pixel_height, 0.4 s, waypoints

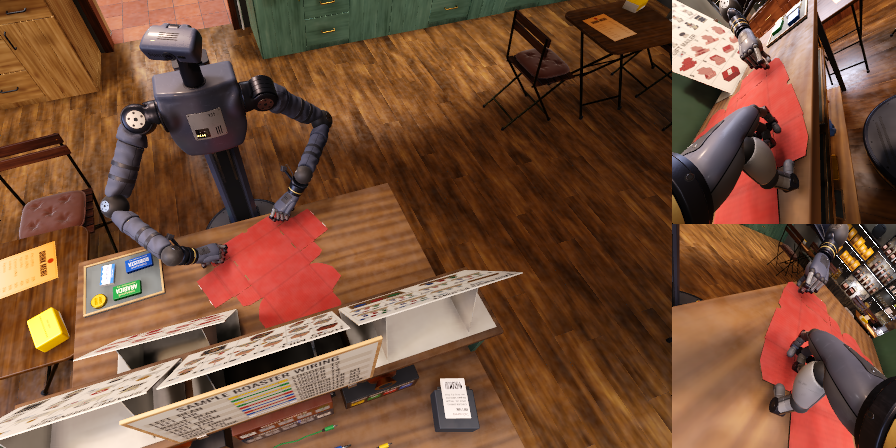R -488 1377 774, 10 99 7, 81 -12 57, 30, tips 16 15 107, 16 77 108, 6 44 75, -10 40 66, -22 39 60. L -243 1376 980, -8 99 -8, 70 12 70, 30, tips 16 -15 107, 16 -77 107, 6 -44 75, -10 -40 66, -21 -39 59. Base. Camera 1382, -1 82 57, 100 1 0

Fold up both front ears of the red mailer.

R217254033500500500498t500501499i500500500m500500500r500501500l500500500 L279214034500500500497t500498499i500500500m500500500r500499500l500500500 B500500500
